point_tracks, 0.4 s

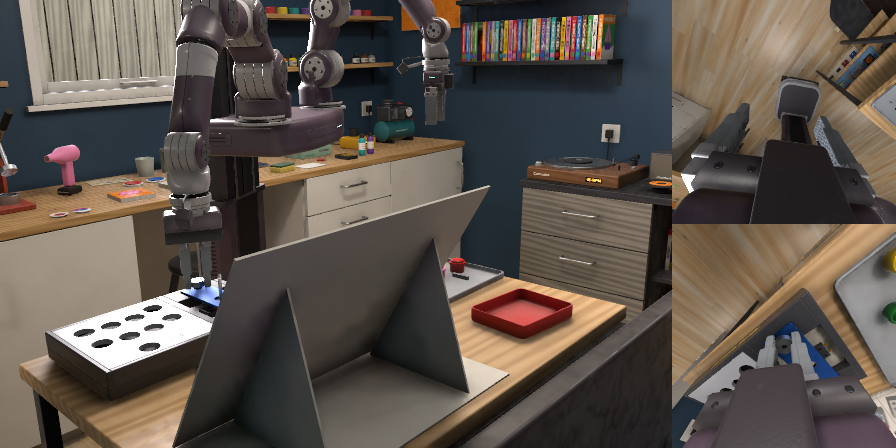R -242 97 1141, 3 97 25, 96 -9 25, 22. L 264 -281 1739, 3 97 26, -34 25 -91, 94. Base. Camera 1263, -3 -97 -25
0: (190.6, 211.6, 1.111)
1: (183.9, 280.0, 1.136)
2: (208.6, 277.2, 1.146)
10: (434.9, 70.9, 1.709)
11: (429.9, 119.5, 1.688)
12: (438.7, 115.1, 1.791)
base: (0.000, 0.000, 0.000)

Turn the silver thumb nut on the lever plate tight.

0: (190.4, 211.6, 1.111)
1: (190.1, 279.1, 1.139)
2: (202.0, 278.0, 1.143)
10: (434.8, 70.9, 1.709)
11: (429.8, 119.5, 1.688)
12: (438.6, 115.1, 1.791)
